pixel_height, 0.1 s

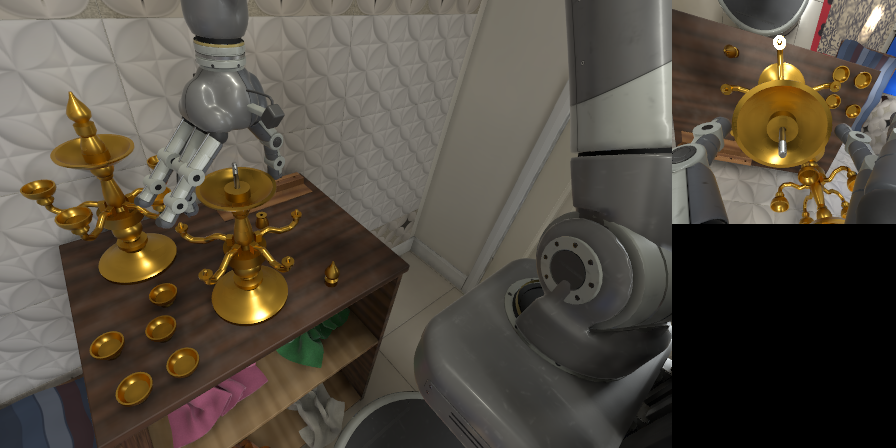R -136 294 442, -1 100 -2, -66 -2 -75, 135, tips 0 -80 176, 30 125 157, 0 77 178, -30 124 157. Base. Camera 571, 5 63 77, 100 -8 0

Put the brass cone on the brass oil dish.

R234182278500500500501t500500500i500500501m500500501r500500500 B500500500
